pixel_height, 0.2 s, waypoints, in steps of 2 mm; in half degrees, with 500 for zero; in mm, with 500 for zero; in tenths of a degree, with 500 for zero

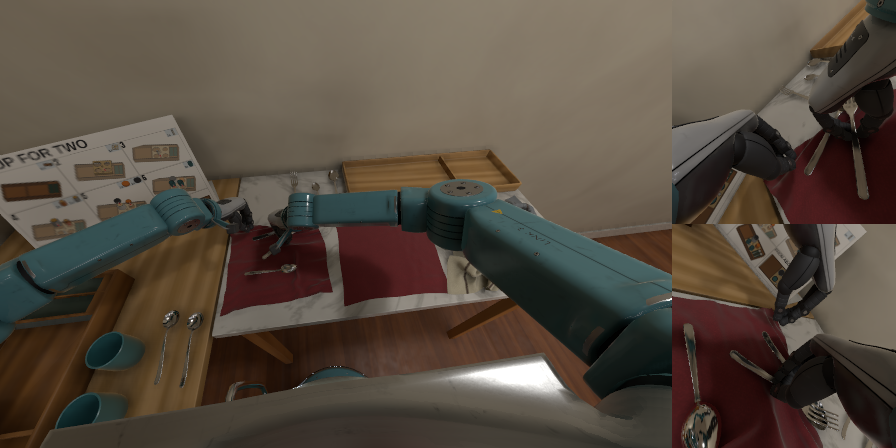R -148 544 365, 0 100 0, -68 0 73, 5, tips 15 38 124, 21 58 125, 4 59 125. L -251 509 379, 10 99 2, -8 3 -100, 0, tips 14 -42 124, 22 -52 125, 4 -52 125. Base. Camera 1401, 0 79 61, 100 0 0

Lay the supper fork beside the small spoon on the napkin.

R284236433500500500495t500504499i500495498m500499499 L245226446500499500500t500498499i500502500m500500501 B500500500
